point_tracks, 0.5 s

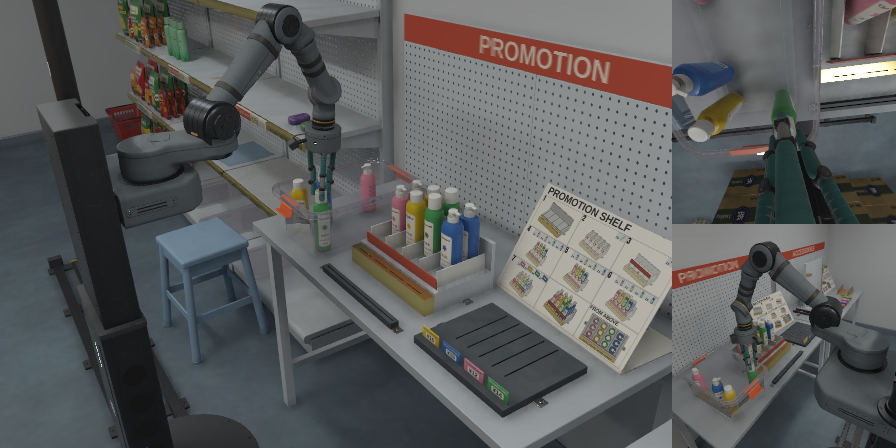R -43 -93 1878, -4 87 49, 91 23 -34, 33. Base. Camera 944, -5 -89 -45
0: (321.4, 152.3, 1.820)
1: (311.9, 188.9, 1.887)
2: (328.5, 192.8, 1.869)
base: (0.000, 0.000, 0.000)

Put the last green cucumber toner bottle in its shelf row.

0: (319.8, 119.5, 1.775)
1: (315.3, 159.3, 1.837)
2: (321.7, 160.8, 1.831)
